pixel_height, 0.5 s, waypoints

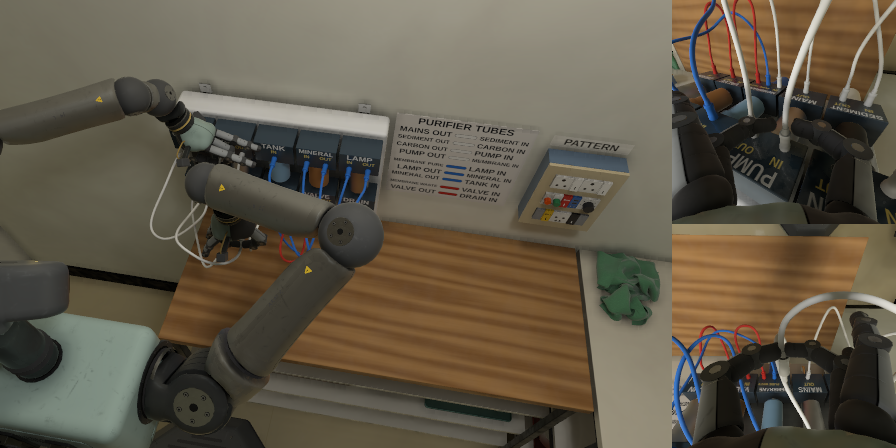R -200 993 610, 1 100 9, -100 0 8, 0, tips 0 -11 128, 23 79 145, 0 7 130, -23 79 145. L -261 951 820, 44 90 1, -88 43 21, 15, tips 0 17 129, 23 -102 130, 0 -16 131, -23 -102 130. Base. Camera 1329, 1 83 56, 100 -2 0

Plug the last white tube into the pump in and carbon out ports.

R241245336500500500499t500519486i500500500m500471475r500500500 L206154428500500500503t500502500i500498498m500499500r500500500
